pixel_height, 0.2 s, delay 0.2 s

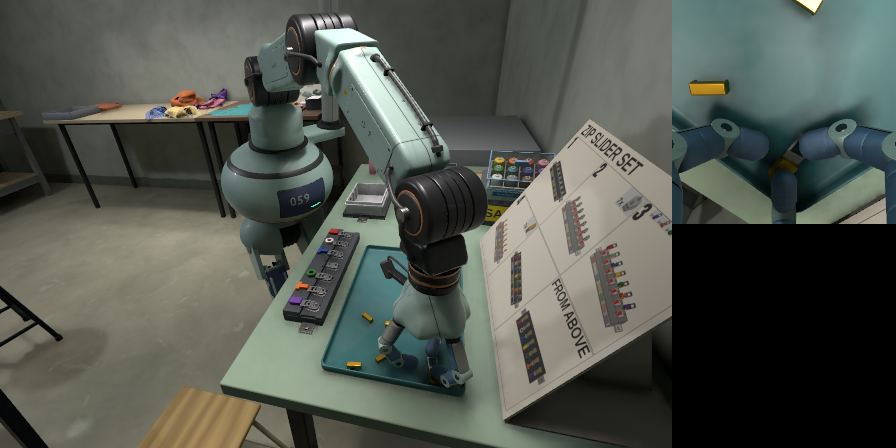R 96 423 342, 0 100 0, 100 0 0, 24, tips 0 -20 133, 17 10 133, -17 10 132. Base. Camera 433, -4 48 88, 100 8 0

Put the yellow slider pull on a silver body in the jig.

R425363009500500500501t500501500i500500500m499500500 B500500500
